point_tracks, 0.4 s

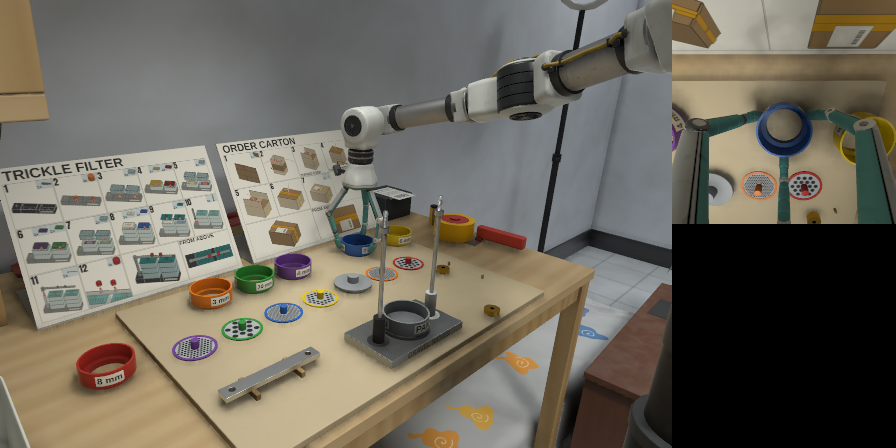R 53 47 1208, -2 94 33, 98 -5 20, 77, tips 0 -45 199, 40 22 199, -39 23 199. Base. Camera 1301, 2 -94 -33
0: (358.2, 195.3, 1.168)
1: (337.3, 243.0, 1.198)
2: (375.4, 240.8, 1.218)
3: (0.000, -0.045, 0.199)
4: (0.040, 0.022, 0.199)
5: (-0.039, 0.023, 0.199)
base: (0.000, 0.000, 0.000)

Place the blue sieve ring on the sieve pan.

0: (360.0, 181.7, 1.132)
1: (341.3, 231.1, 1.164)
2: (374.8, 229.3, 1.180)
3: (0.000, -0.042, 0.199)
4: (0.034, 0.020, 0.199)
5: (-0.034, 0.020, 0.199)
